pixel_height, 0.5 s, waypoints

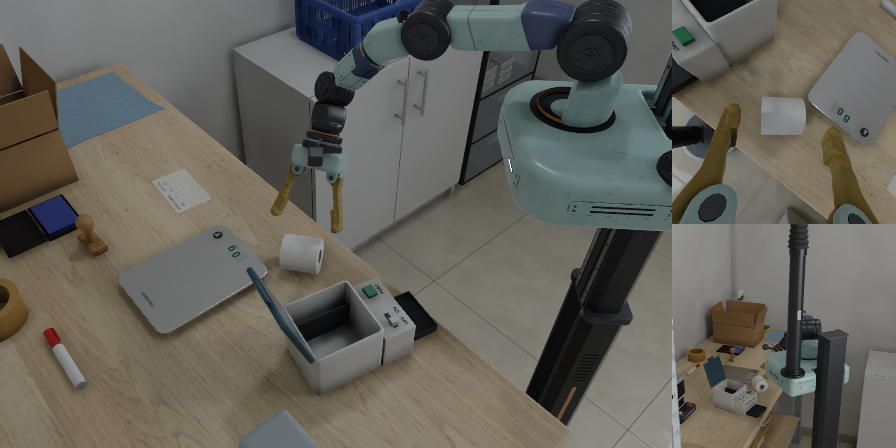R -48 695 763, -21 83 -51, -92 1 39, 100. Camera 796, 0 68 73, 100 -1 0

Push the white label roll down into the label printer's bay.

R300240070500499501500
